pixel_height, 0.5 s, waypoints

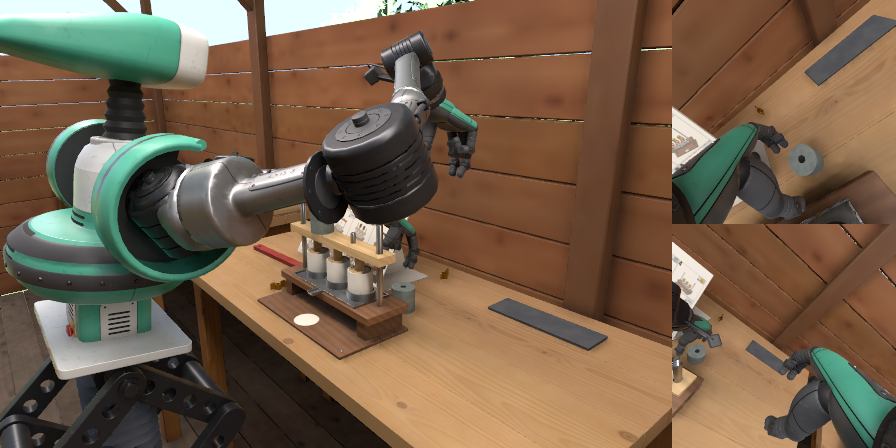R 184 165 864, 0 100 1, 81 0 59, 60, tips 15 9 124, 23 84 125, 6 84 125, -10 40 66, -21 39 59. L 133 432 1109, -17 98 -12, -79 -21 -58, 71, tips 15 -4 124, 24 -90 125, 6 -90 125, -10 -41 66, -22 -39 60. Base. Camera 553, -1 28 96, 100 3 0

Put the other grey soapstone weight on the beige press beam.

R441171388t500500500r500500500l500500500 L402277082500500500500t500500500i500500500m500500500r500500500l500500500 B500500500
